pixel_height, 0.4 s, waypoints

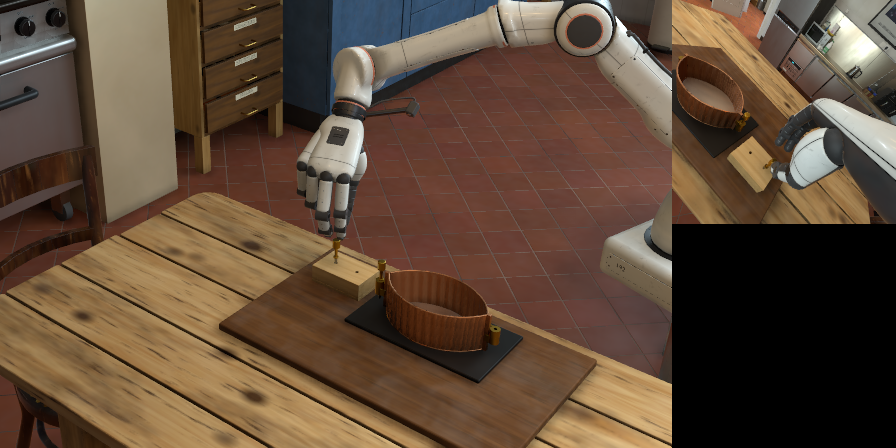R 33 913 1571, -3 100 -7, -33 -8 -94, 30, tips 21 41 177, 34 92 179, 9 92 178, -14 57 94, -30 55 85. Base. Camera 1055, 1 50 86, 100 -3 0

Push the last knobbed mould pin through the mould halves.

R336222139500500500499t500500500i500500500m500500500r500500499l499500500
